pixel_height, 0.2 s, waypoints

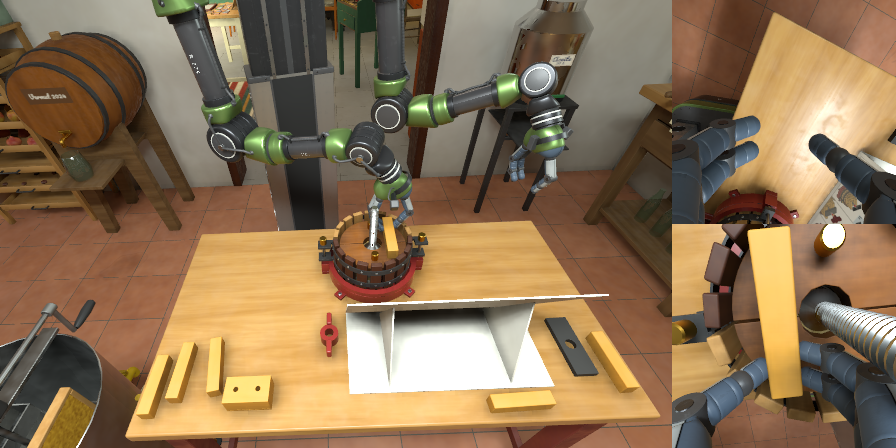R 115 597 633, -3 100 -5, -100 -3 -1, 20, tips 0 -19 144, 12 18 147, -12 18 146. L 466 517 692, 0 100 0, 36 0 -93, 40, tips 0 29 146, 12 -27 147, -12 -28 147. Base. Camera 730, -2 68 73, 100 3 0

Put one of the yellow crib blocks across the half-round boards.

R387224130500500500485t500524489i500476490m500479491 L526180213500500500501t500500500i500500500m500500500 B500500500
